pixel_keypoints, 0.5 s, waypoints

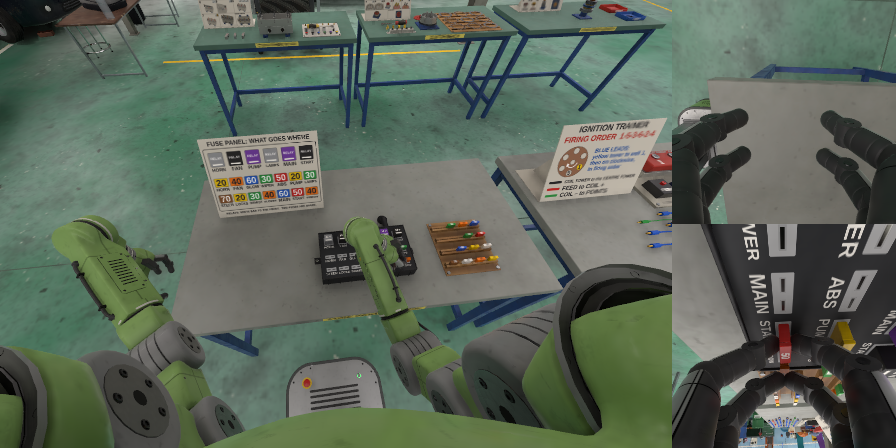R 205 117 813, 56 38 74, -14 -84 53, 5, tips 18 -10 146, 18 12 146, -18 7 146, -18 -7 146. L -505 169 706, 0 56 83, -13 -82 55, 60, tips 19 38 147, 18 -38 147, -18 -37 147, -18 38 146. Base. Head -7 56. Camera 810, 0 -56 -83

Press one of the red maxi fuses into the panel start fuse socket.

R557520469573547465569531475t500492500i500507500m500509500r500491500 L297560500329565503321608497t500501500i500499500m500500500r500500500 B500500500
